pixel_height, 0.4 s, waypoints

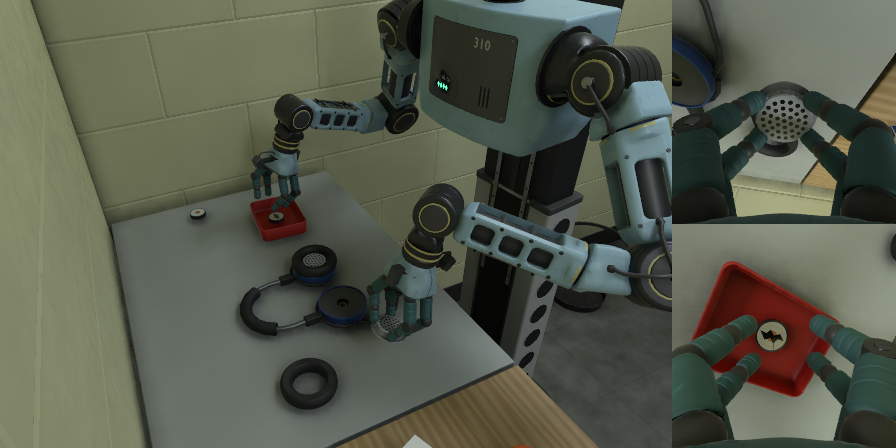R -175 632 1050, -31 95 -6, -74 -20 64, 41, tips 19 -29 131, 19 28 131, -19 29 131, -19 -29 130. L 75 619 614, -29 95 -8, 55 10 -83, 28, tips 19 22 130, 19 -22 130, -19 -22 131, -19 23 131. Base. Camera 705, -2 56 83, 100 3 0

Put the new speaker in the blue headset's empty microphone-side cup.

R209191081503501487502t500499500i500502500m500501500r500499500 L391321086500500500485t499486496i505525490m505525490r505474489 B500500500
